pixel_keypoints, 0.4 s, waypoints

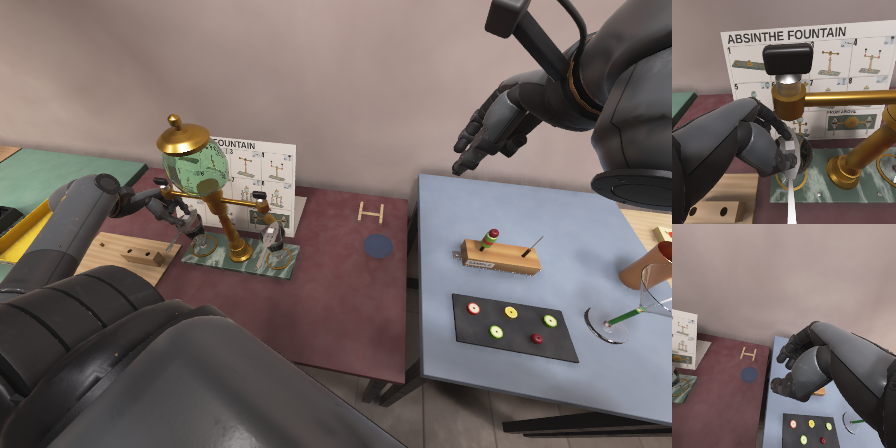R 167 -88 345, -29 49 82, 45 -69 57, 24, tips 17 26 124, 25 67 125, 6 67 125, -13 41 67. L -431 -21 749, 51 56 65, 13 70 -70, 11, tips 17 -27 124, 25 -65 124, 6 -44 75, -13 -40 66. Camera 736, 0 -63 -78

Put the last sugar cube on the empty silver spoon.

R717259499625408503631384496t500499500i500500500m500500500r500500499 L276444481319496472325477493t500514500i501486500m500500500r500500500
